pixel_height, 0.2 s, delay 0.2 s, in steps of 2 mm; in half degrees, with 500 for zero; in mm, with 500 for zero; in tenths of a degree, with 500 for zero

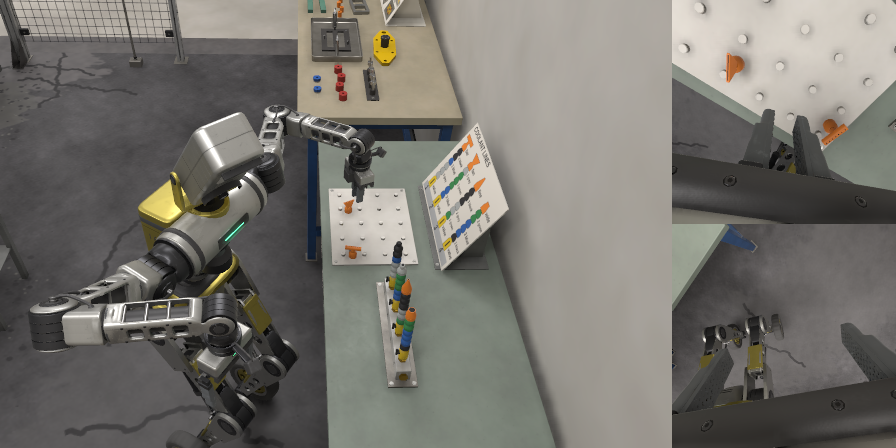R -177 1099 677, 0 100 0, -50 0 -86, 110. L 111 1278 1443, 0 100 1, 42 0 -91, 20. Base. Camera 2193, 2 70 72, 100 -3 0

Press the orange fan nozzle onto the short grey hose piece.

R229377547 L349191433500496500500 B500500500
